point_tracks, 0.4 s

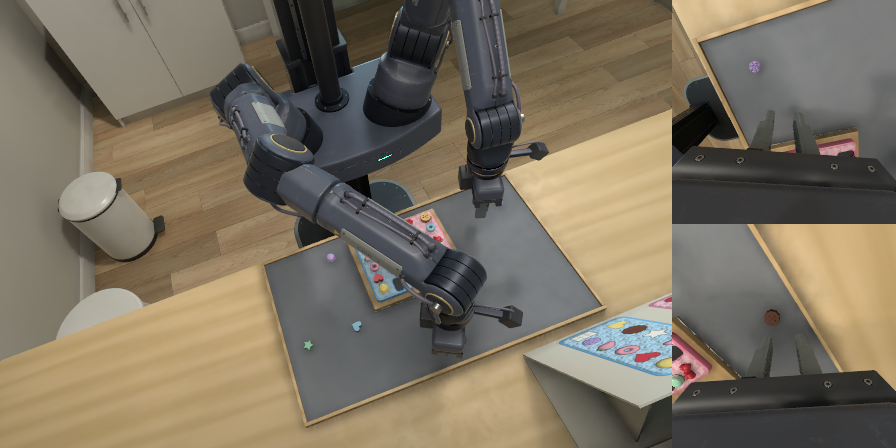R 194 199 796, 16 54 83, -18 84 -51, 29. L 287 -36 909, 16 55 82, -2 83 -55, 23. Base. Camera 846, -16 -55 -82
0: (448.8, 310.6, 0.697)
1: (446.2, 323.4, 0.809)
2: (444.7, 350.3, 0.784)
10: (485.0, 166.0, 0.810)
11: (480.0, 213.9, 0.897)
12: (476.8, 196.3, 0.921)
base: (0.000, 0.000, 0.000)

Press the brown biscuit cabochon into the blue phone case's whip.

0: (465.5, 306.1, 0.705)
1: (460.7, 319.5, 0.817)
2: (459.7, 346.0, 0.792)
10: (507.6, 155.8, 0.851)
11: (504.8, 201.7, 0.937)
12: (492.7, 187.1, 0.961)
